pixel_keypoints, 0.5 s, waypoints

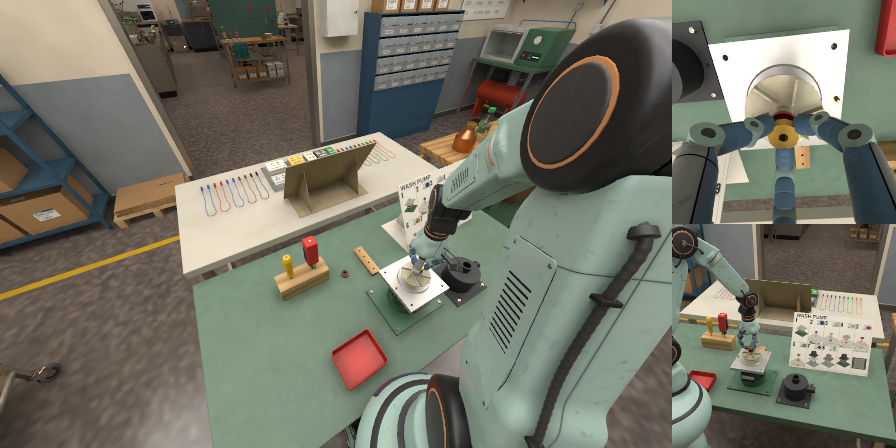R 251 126 672, 1 69 72, -99 -8 8, 20, tips 0 -18 145, 15 9 146, -16 10 146. Base. Camera 790, 0 -69 -72

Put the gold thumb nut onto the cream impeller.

R593523500584566490579556510t500514493i481491489m520488488 B500500500
